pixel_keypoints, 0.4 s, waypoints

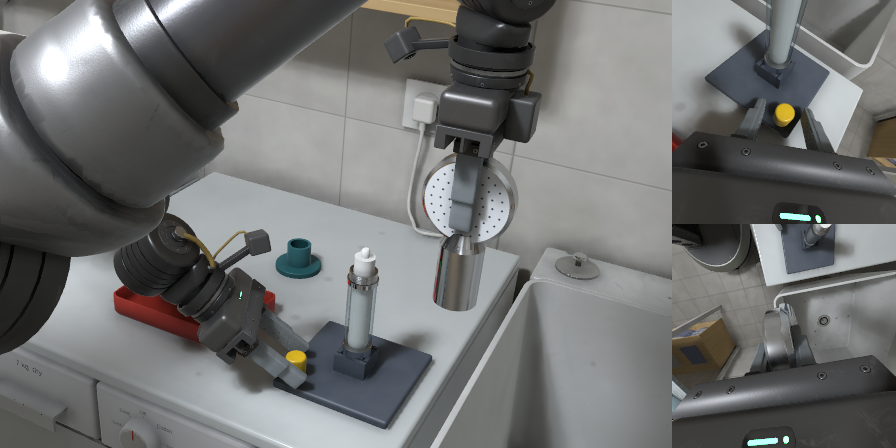R 118 -13 706, -6 89 46, 41 -40 82, 24. L -48 163 938, 73 62 30, -2 45 -89, 50. Base. Camera 608, 6 -89 -46

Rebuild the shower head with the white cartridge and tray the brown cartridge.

R649282500624487505635465494 L382614500458717515460686487 B500500500
